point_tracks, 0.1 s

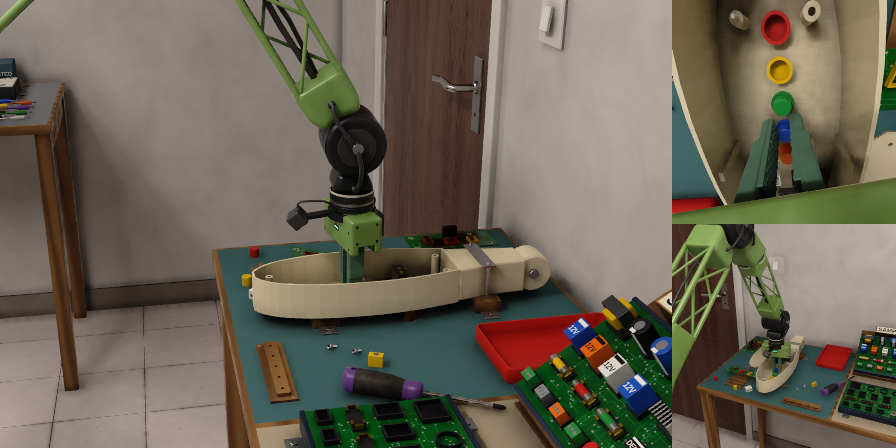R 23 106 1365, 0 93 36, -37 -34 87, 14. Base. Camera 1414, 0 -93 -36
0: (350.8, 219.0, 1.322)
1: (354.9, 298.8, 1.351)
2: (346.1, 289.5, 1.380)
base: (0.000, 0.000, 0.000)

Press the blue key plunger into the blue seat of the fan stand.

0: (351.1, 218.9, 1.322)
1: (356.6, 300.4, 1.345)
2: (344.8, 287.8, 1.385)
